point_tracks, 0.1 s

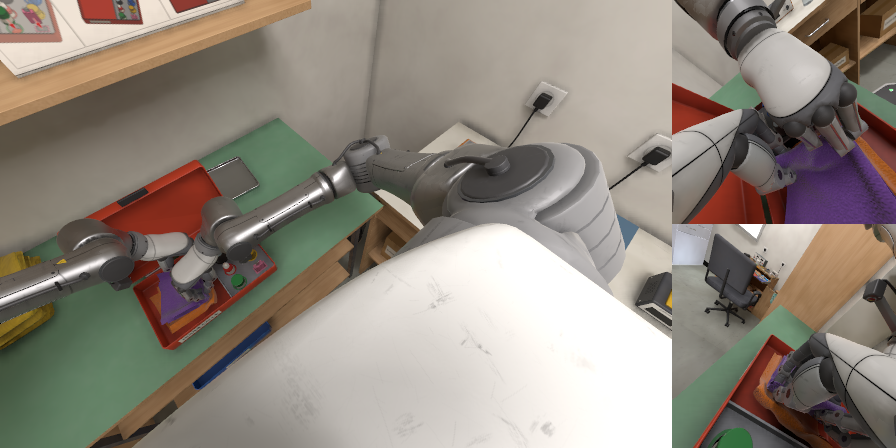R -339 172 661, -13 60 79, -74 47 -48, 0, tips 17 42 134, 25 61 134, 7 56 137, -12 47 60. L -397 115 694, -13 59 80, -74 47 -47, 0, tips 16 -35 135, 26 -50 135, 9 -52 136, -11 -47 60. Base. Head -40 60. Camera 711, 0 -50 -86
0: (187.5, 268.7, 0.566)
1: (206.3, 287.7, 0.666)
2: (198.6, 292.4, 0.657)
3: (0.017, 0.042, 0.134)
4: (0.025, 0.061, 0.134)
5: (0.007, 0.056, 0.137)
6: (-0.012, 0.047, 0.060)
10: (170.4, 242.1, 0.598)
11: (183.4, 268.0, 0.689)
12: (191.0, 263.9, 0.698)
13: (0.016, -0.035, 0.135)
14: (0.026, -0.050, 0.135)
15: (0.009, -0.052, 0.136)
16: (-0.011, -0.047, 0.060)
base: (0.000, 0.000, 0.000)
head: (-0.695, 1.040)

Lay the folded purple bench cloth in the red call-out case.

0: (188.0, 268.4, 0.567)
1: (206.7, 287.4, 0.667)
2: (199.0, 292.1, 0.657)
3: (0.019, 0.061, 0.128)
4: (0.024, 0.056, 0.133)
5: (0.006, 0.045, 0.131)
10: (171.4, 241.4, 0.599)
11: (184.3, 267.4, 0.690)
12: (191.8, 263.3, 0.699)
13: (0.018, -0.056, 0.128)
14: (0.023, -0.043, 0.132)
15: (0.006, -0.042, 0.131)
